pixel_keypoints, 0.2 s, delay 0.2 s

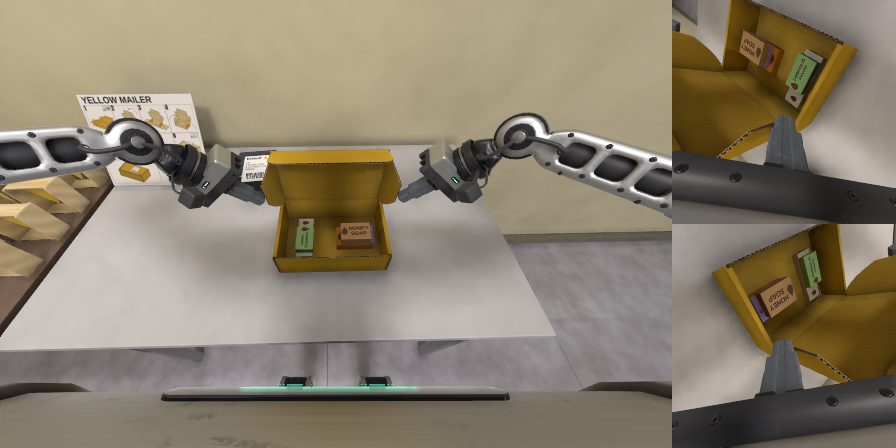R 148 -61 488, -61 33 72, -77 -46 -44, 0. L -166 -54 483, 60 31 74, -76 49 42, 0. Base. Head 0 54. Camera 539, 0 -58 -81

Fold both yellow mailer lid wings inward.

R632395487576446488571438488 L353402485411450487416443487 B500500500
